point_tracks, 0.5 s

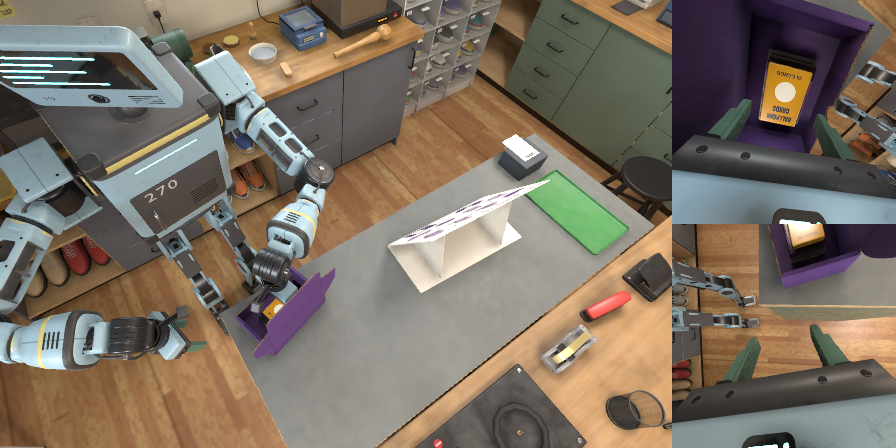R -368 281 969, 27 25 93, 73 57 -37, 70. L -155 212 1078, -1 54 84, -76 -55 35, 87. Base. Camera 1114, 1 -54 -84
0: (157.4, 334.0, 0.857)
1: (180.5, 321.4, 0.985)
2: (201.2, 345.5, 0.952)
10: (275.0, 280.1, 0.977)
11: (267.0, 286.3, 1.097)
12: (293.9, 309.7, 1.059)
base: (0.000, 0.000, 0.000)

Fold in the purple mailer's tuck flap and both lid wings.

0: (157.5, 333.9, 0.857)
1: (180.5, 321.3, 0.985)
2: (201.3, 345.4, 0.952)
10: (301.7, 243.5, 0.988)
11: (287.3, 258.0, 1.098)
12: (313.2, 279.2, 1.062)
